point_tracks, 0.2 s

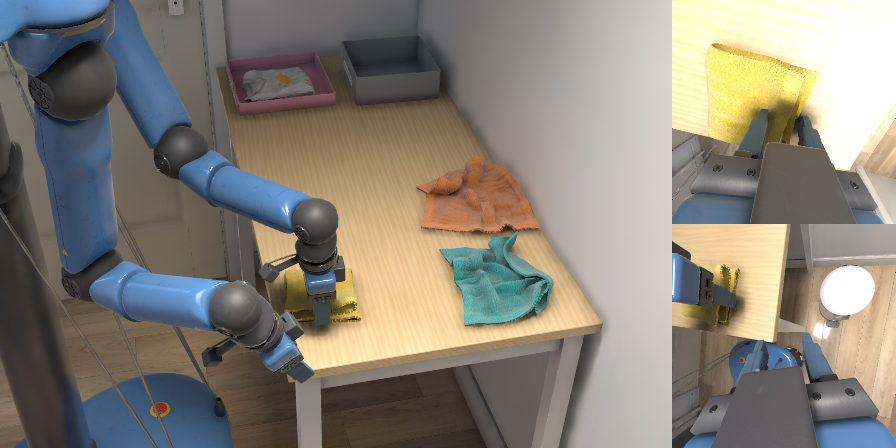R -65 218 1405, 33 45 83, 49 67 -56, 50. L -30 150 1586, 2 69 72, 17 71 -68, 45. Base. Camera 1093, 0 -80 -60
0: (264.5, 333.1, 1.306)
1: (284.7, 342.5, 1.425)
2: (304.7, 375.5, 1.386)
10: (316.5, 262.0, 1.499)
11: (321.6, 319.7, 1.564)
12: (315.8, 292.1, 1.608)
base: (0.000, 0.000, 0.000)

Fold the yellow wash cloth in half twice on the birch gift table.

10: (316.1, 261.4, 1.500)
11: (321.6, 319.2, 1.564)
12: (315.8, 291.6, 1.609)
